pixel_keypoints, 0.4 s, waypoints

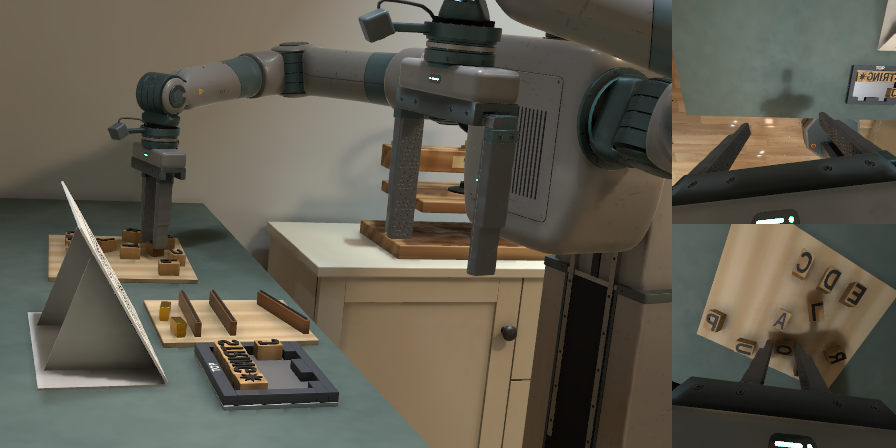R -325 26 1869, -9 98 20, -55 -22 80, 41. L 96 18 979, -9 98 20, -46 -22 86, 128. Base. Camera 467, 9 -98 -20

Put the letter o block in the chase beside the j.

R322421500324524504314516497 L615336500561500500647556500 B500500500
